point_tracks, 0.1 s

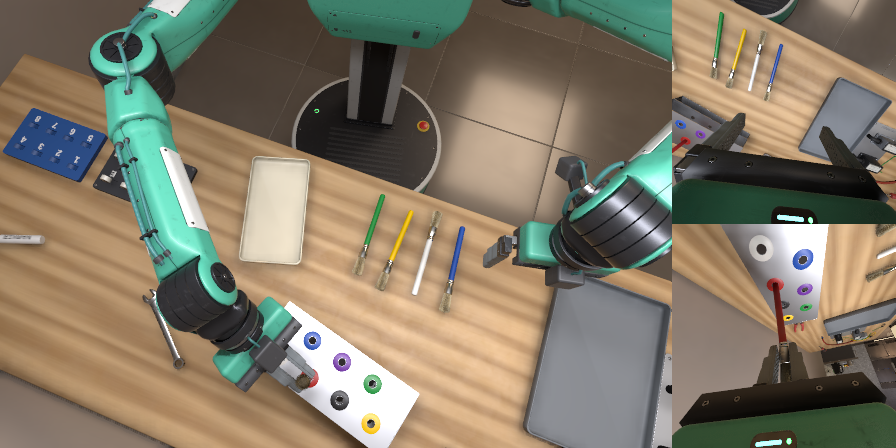R -52 221 621, 55 66 52, 65 -72 24, 15. L 283 61 624, 0 30 95, 99 15 -4, 110. Camera 884, 0 -30 -95
0: (244.8, 331.7, 0.559)
1: (290.9, 385.5, 0.617)
2: (307.2, 365.6, 0.625)
10: (574.0, 244.2, 0.509)
11: (575.0, 272.2, 0.621)
12: (485.0, 258.2, 0.626)

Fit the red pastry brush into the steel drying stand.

0: (245.8, 332.2, 0.569)
1: (294.8, 380.4, 0.629)
2: (303.8, 369.4, 0.634)
10: (574.0, 244.1, 0.509)
11: (575.0, 272.2, 0.621)
12: (485.0, 258.2, 0.627)
